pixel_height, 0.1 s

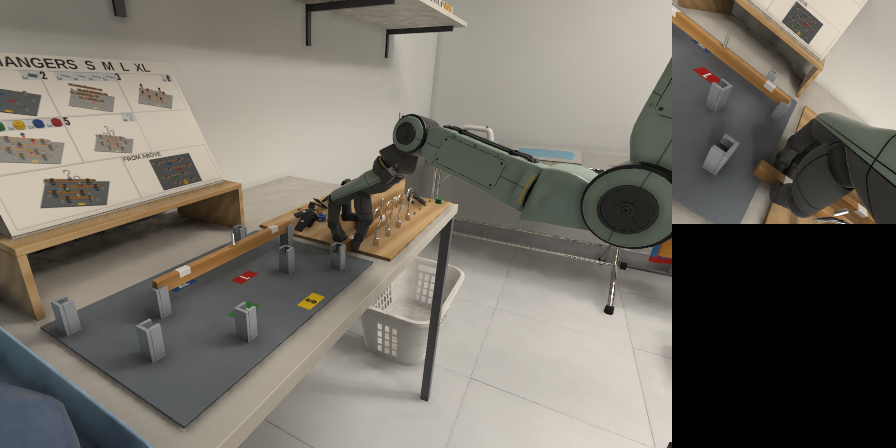R 34 317 738, 0 100 0, -86 0 52, 9, tips 20 42 149, 31 69 150, 8 70 149, -13 48 80. Base. Camera 346, 1 36 93, 100 -2 0

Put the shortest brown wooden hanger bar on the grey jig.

R349239029500500500491t503530488i497484494m499487494r500500496
